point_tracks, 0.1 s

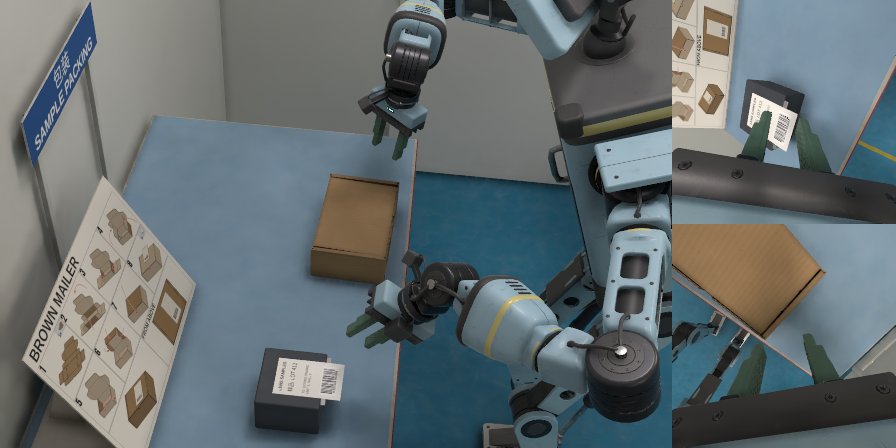R 104 -157 2021, -16 70 70, -72 -57 40, 45. L 44 186 1673, -63 44 63, 76 52 40, 30. Base. Camera 1435, 3 -72 -69
0: (398.9, 98.7, 1.937)
1: (398.5, 153.9, 2.008)
2: (374.8, 136.6, 2.034)
10: (410.2, 305.9, 1.597)
11: (372.5, 341.1, 1.683)
12: (350.1, 326.9, 1.663)
base: (0.000, 0.000, 0.000)

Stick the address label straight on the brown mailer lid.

0: (398.9, 98.7, 1.937)
1: (398.5, 153.9, 2.008)
2: (374.8, 136.7, 2.034)
10: (419.3, 323.9, 1.579)
11: (373.5, 360.2, 1.654)
12: (353.1, 344.1, 1.632)
